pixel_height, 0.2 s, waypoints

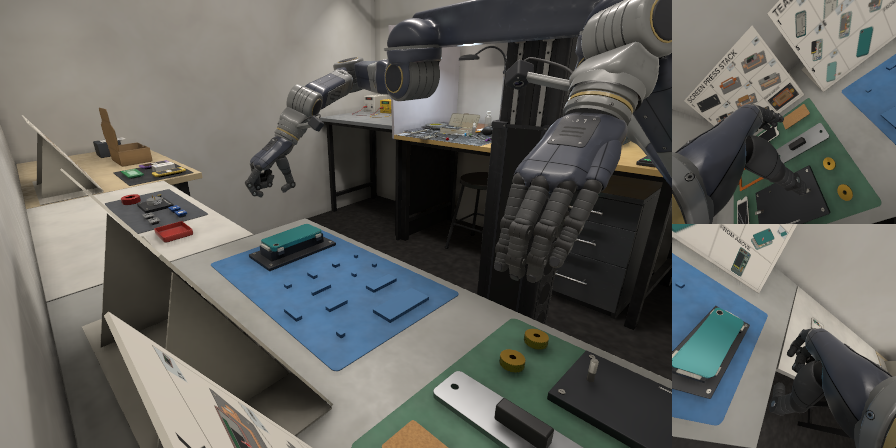R -168 288 903, 0 100 0, -85 0 -53, 29, tips 16 16 107, 16 78 107, 6 43 74, -10 40 66, -21 39 60. L 208 193 387, 0 100 0, 77 0 63, 96, tips 15 12 123, 21 -106 124, 4 -106 125, -13 -107 122, -28 -104 102. Base. Camera 386, -2 38 93, 100 5 0

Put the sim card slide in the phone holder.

R269191107500500500501t500499500i500500500m500500499r500500499l499500499 L535243193500500500500 B500500500
